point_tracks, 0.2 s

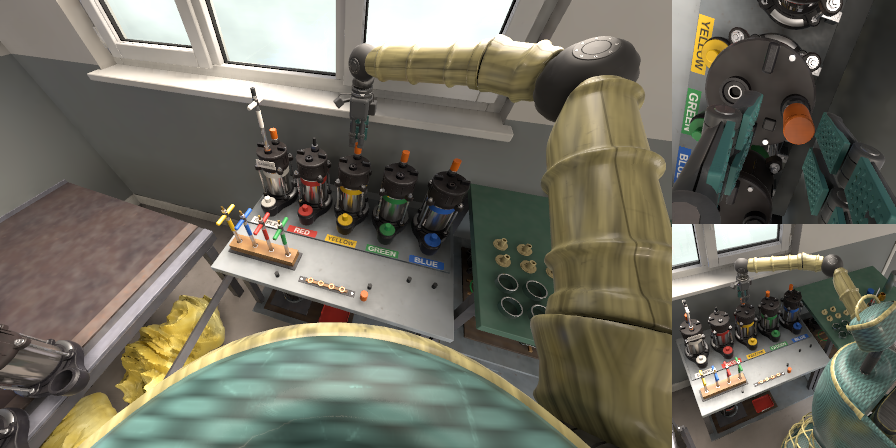R 79 -301 848, 0 64 77, 28 -74 61, 44. Base. Camera 823, 0 -64 -77
0: (360.0, 102.6, 0.756)
1: (355.3, 142.4, 0.829)
2: (359.4, 132.9, 0.868)
base: (0.000, 0.000, 0.000)

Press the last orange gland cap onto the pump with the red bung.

0: (359.9, 106.1, 0.720)
1: (355.5, 147.5, 0.792)
2: (358.8, 137.1, 0.832)
